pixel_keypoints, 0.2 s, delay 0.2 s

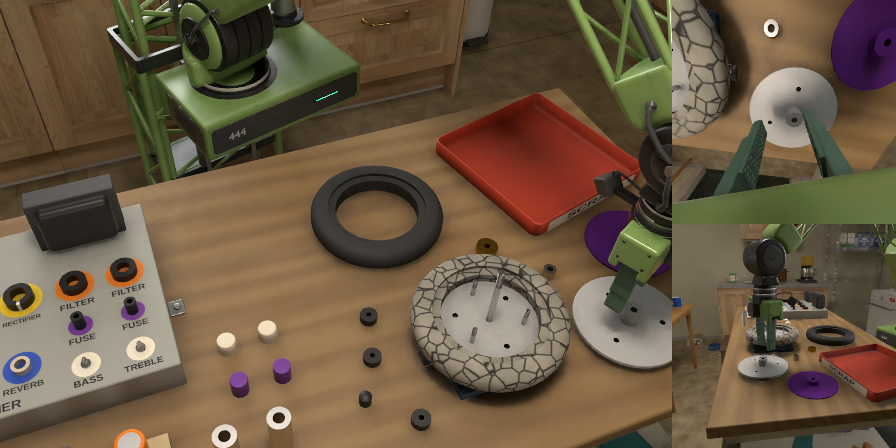R 369 88 882, 0 68 73, 70 -52 49, 48. Base. Camera 769, 0 -68 -73

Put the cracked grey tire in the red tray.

R756466481711584487749550479 B500500500
